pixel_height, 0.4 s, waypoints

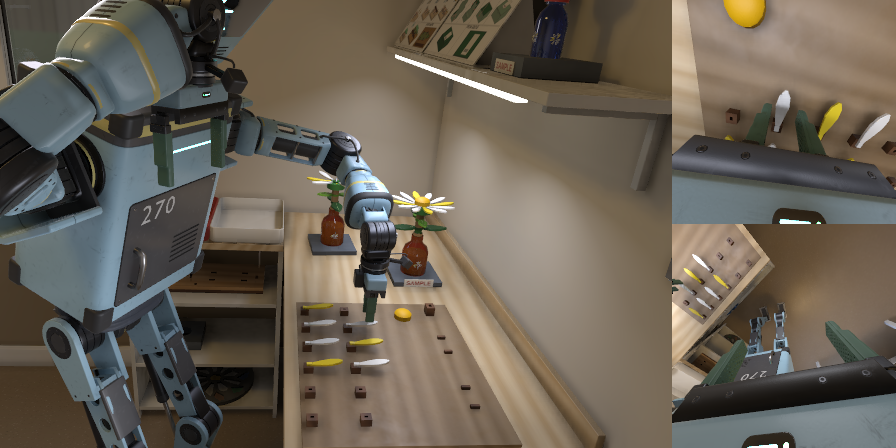R -191 213 731, 0 100 0, -38 0 -92, 110. L 130 668 1122, -1 100 2, 9 2 -100, 34. Base. Camera 733, 3 36 93, 100 -7 0

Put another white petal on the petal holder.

R193166520 L366322031500500500500 B500500500
